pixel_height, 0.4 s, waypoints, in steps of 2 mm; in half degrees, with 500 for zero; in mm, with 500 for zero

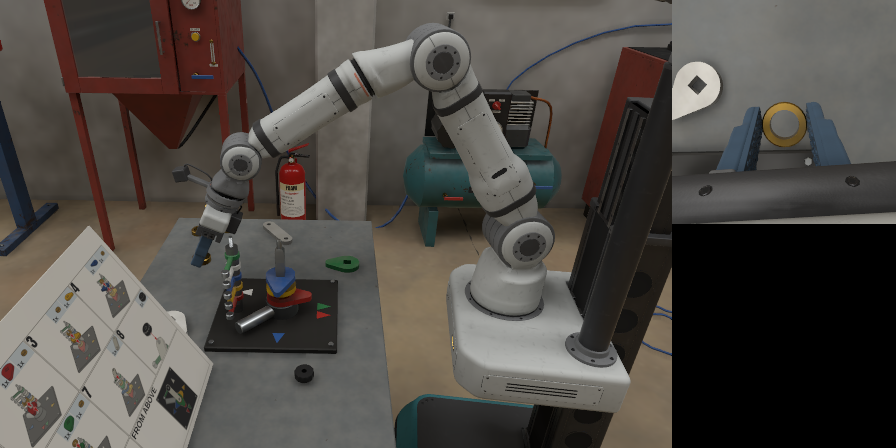R -258 524 835, -43 90 -2, -4 0 100, 35. Camera 1434, 1 48 88, 100 -1 0

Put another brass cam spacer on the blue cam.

R247220502500500500496
